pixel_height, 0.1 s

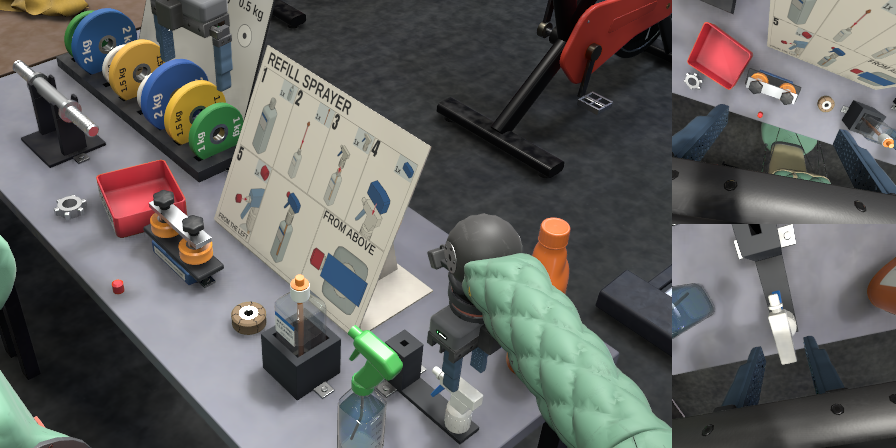R 177 913 802, 0 100 0, 76 0 65, 41. L -195 668 1156, 0 100 0, 74 0 -67, 110. Camera 1028, 1 64 77, 100 -1 0

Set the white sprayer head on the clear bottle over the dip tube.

R462383090499501500500 L194065360
